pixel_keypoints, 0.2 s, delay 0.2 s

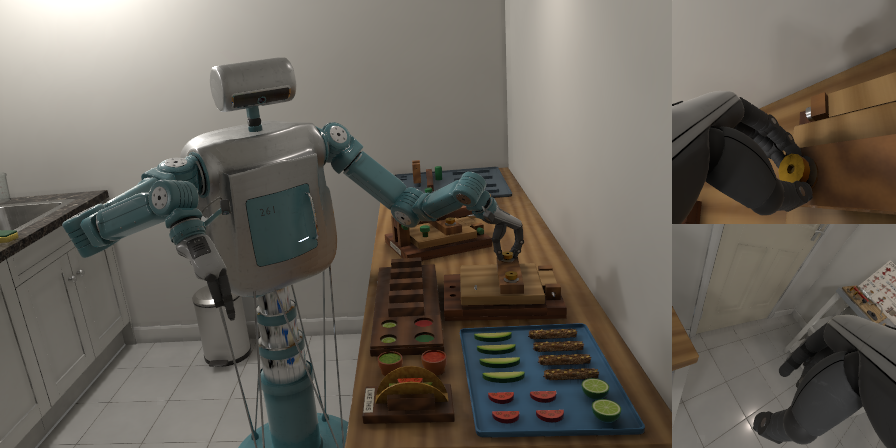R -197 149 1090, 26 89 37, 36 26 -90, 29, tips 15 17 124, 15 77 125, 6 43 74. L 461 79 1610, 10 95 30, -92 20 -33, 23, tips 15 -23 125, 24 -61 126, 6 -61 125. Base. Camera 734, -11 -94 -31

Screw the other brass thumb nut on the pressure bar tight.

R369534500388614498394627502t500500500m500500500 L670480498665543504676543493t501488498i499507498m500504498 B500500500
